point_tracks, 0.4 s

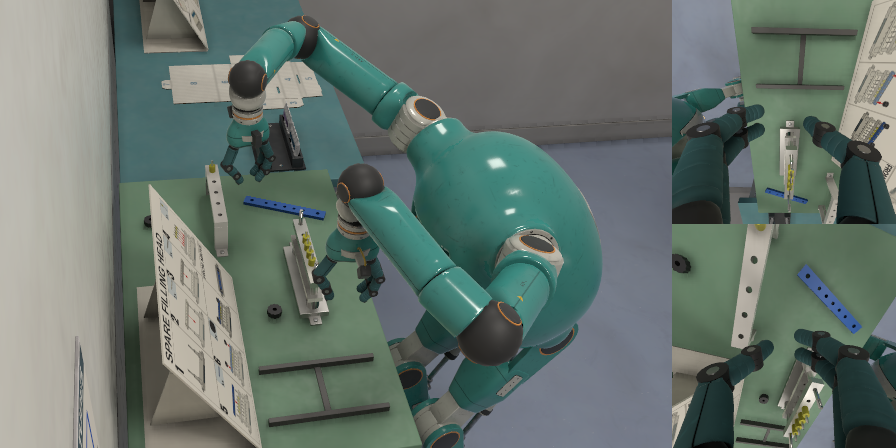R -185 -103 1703, -7 74 67, 84 -32 44, 22, tips 0 -20 145, 12 19 147, -12 19 146. L 18 118 1413, -9 75 65, -98 6 -20, 42, tips 0 30 146, 12 -29 147, -12 -29 147. Base. Camera 1202, 8 -75 -65
0: (246.8, 127.1, 1.623)
1: (238.0, 176.8, 1.694)
2: (255.7, 171.0, 1.712)
3: (0.000, -0.020, 0.145)
4: (0.012, 0.019, 0.147)
5: (-0.012, 0.019, 0.146)
10: (352.3, 239.6, 1.334)
11: (328.0, 291.7, 1.407)
12: (362.8, 289.0, 1.419)
13: (0.000, 0.030, 0.146)
14: (0.012, -0.029, 0.147)
15: (-0.012, -0.029, 0.147)
base: (0.000, 0.000, 0.000)

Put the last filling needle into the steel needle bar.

0: (217.7, 108.7, 1.681)
1: (209.5, 157.7, 1.750)
2: (227.3, 152.5, 1.769)
5: (-0.012, 0.020, 0.147)
10: (352.1, 239.7, 1.334)
11: (328.0, 291.8, 1.407)
12: (362.6, 289.1, 1.419)
